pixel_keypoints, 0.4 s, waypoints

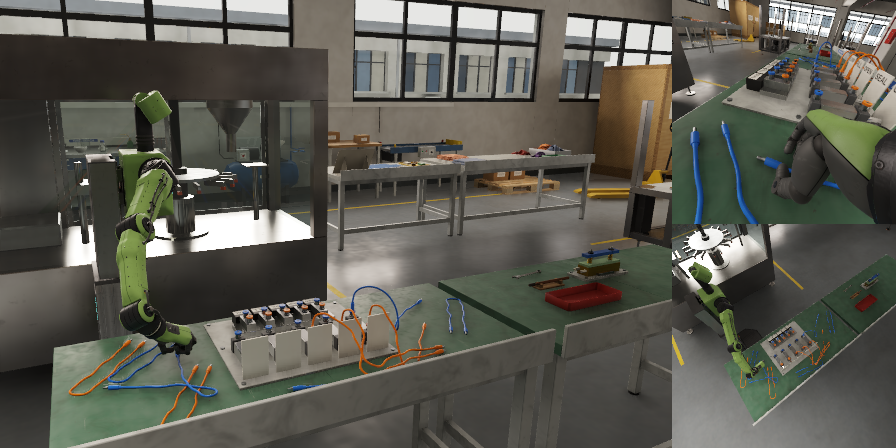R -469 380 1595, -16 79 59, 93 -9 37, 9, tips 17 30 106, 18 64 108, 6 43 74, -10 40 66. Base. Camera 1629, 1 -97 -24

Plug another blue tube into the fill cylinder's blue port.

R341655510336699508349695509t500500500i500500500m501500500r500500501 B500500500
